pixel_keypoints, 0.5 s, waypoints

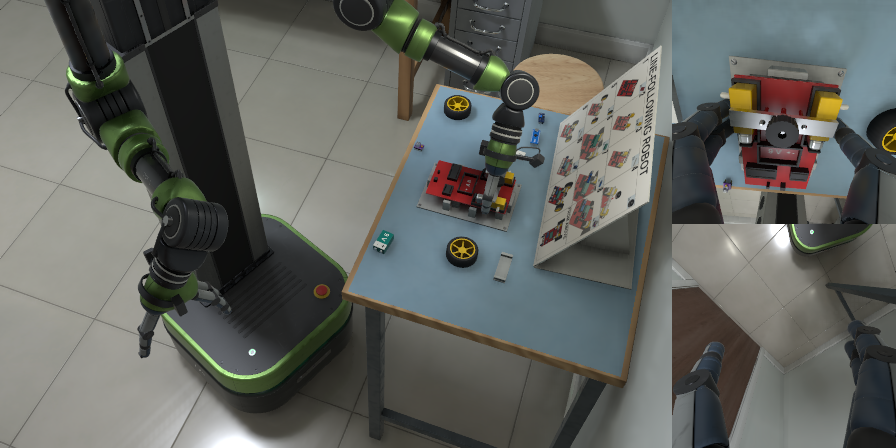R -252 170 1214, 5 60 80, 82 -48 32, 126, tips 0 -75 146, 12 74 147, -12 74 147. L 333 -76 1555, 3 57 82, -36 77 -53, 93, tips 0 54 145, 12 -56 146, -12 -56 147. Base. Camera 2059, -5 -60 -80

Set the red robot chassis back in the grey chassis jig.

R332593500t500500500i500500500m500500500 L663391502649472504660422499t500464496i500531499m500530499 B500500500
